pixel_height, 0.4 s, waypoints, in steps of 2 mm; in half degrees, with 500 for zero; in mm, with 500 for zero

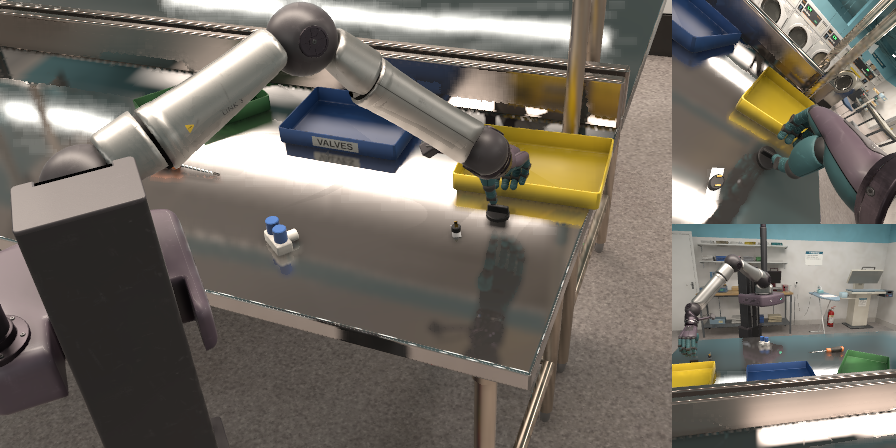R 212 869 1226, 8 98 18, 39 -19 90, 25, tips 15 27 124, 21 67 125, 4 67 125, -12 67 122, -27 69 109. Camera 1848, -6 60 80, 100 10 0

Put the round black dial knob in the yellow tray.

R495203475500500500487t500506500i500492500m500492500r500491500l500492500
